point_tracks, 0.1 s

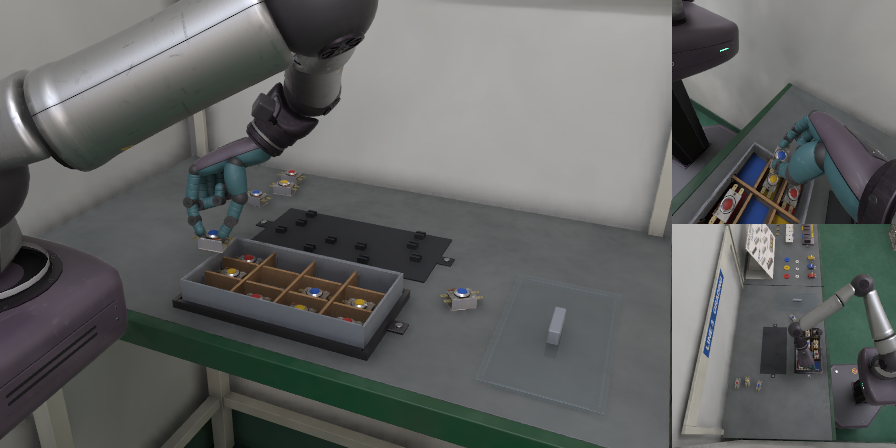R -172 6 923, -13 98 12, -96 -16 22, 10, tips 15 29 124, 16 63 125, 6 45 63, -11 43 56, -22 42 51. Camera 501, 0 -90 -43
0: (220.3, 140.1, 0.909)
1: (220.5, 228.8, 0.920)
2: (200.5, 225.3, 0.927)
3: (0.015, 0.029, 0.124)
4: (0.016, 0.063, 0.125)
5: (0.006, 0.045, 0.063)
6: (-0.011, 0.043, 0.056)
7: (-0.022, 0.042, 0.051)

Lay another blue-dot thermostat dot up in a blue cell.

0: (224.8, 159.4, 0.878)
1: (216.6, 249.8, 0.891)
2: (203.9, 246.3, 0.898)
3: (0.015, 0.033, 0.123)
4: (0.016, 0.059, 0.124)
5: (0.006, 0.045, 0.064)
6: (-0.011, 0.043, 0.057)
7: (-0.022, 0.042, 0.052)
